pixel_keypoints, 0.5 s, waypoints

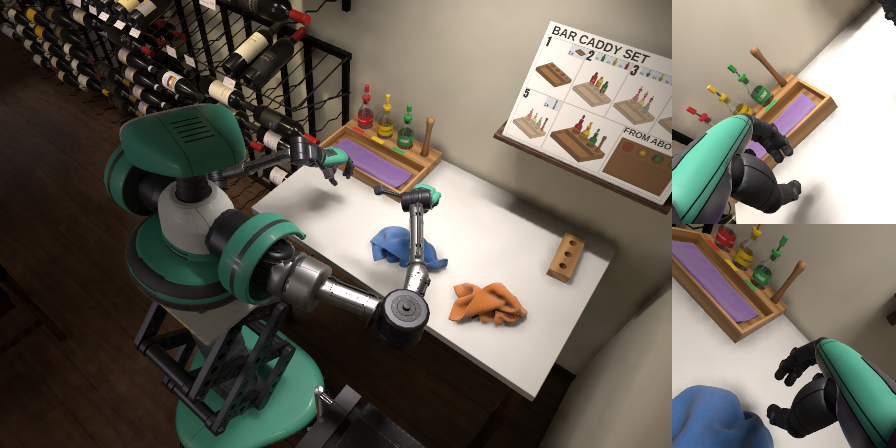R 232 -37 1362, 5 54 84, 39 -79 48, 30, tips 15 25 124, 24 69 125, 6 70 125, -10 40 66, -21 39 60. L 15 -142 1468, 13 55 82, -77 58 -27, 30, tips 15 -25 125, 23 -69 125, 6 -69 125, -10 -40 66, -22 -40 59. Base. Camera 1169, -1 -64 -77

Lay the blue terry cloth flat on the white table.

R609486458601540450602515460t500500500i500500500m500500500r500500500l500500500 L521450452513496450527488451t500500500i500500500m500500500r500500500l500500500 B500500500
